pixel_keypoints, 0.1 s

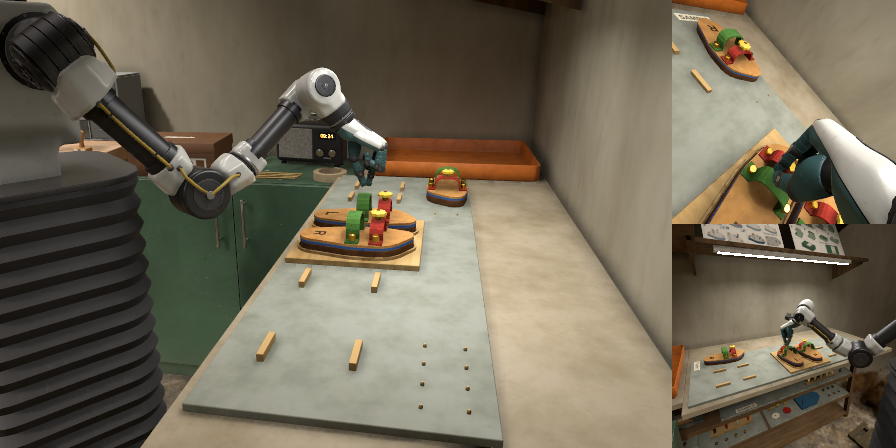R 67 -94 1199, 0 95 33, 99 -4 12, 0, tips 15 40 124, 17 51 126, 6 43 69, -10 41 61, -21 40 55. Base. Camera 429, -1 -94 -33

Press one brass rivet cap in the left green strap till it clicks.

R530354513523436515535436512t500504499i500496499m500500500r500500500l500500500 B500500500
